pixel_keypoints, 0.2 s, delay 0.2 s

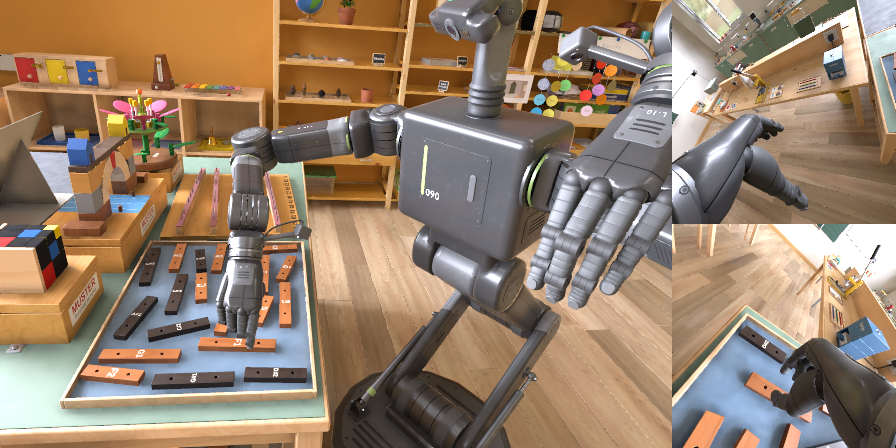R -154 201 791, -7 89 44, 5 45 -89, 16, tips 15 25 124, 15 68 125, 6 43 74, -10 40 66, -22 39 59. L 214 31 387, -7 89 44, 76 -24 60, 96, tips 15 12 123, 21 -106 124, 4 -106 125, -13 -107 122, -28 -104 102. Base. Camera 586, 7 -90 -44

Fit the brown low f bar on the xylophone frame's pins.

R405580508409651511405673505t500500500i500500500m500500500r500500500l500500500 L784351500762524500706581499 B500500500
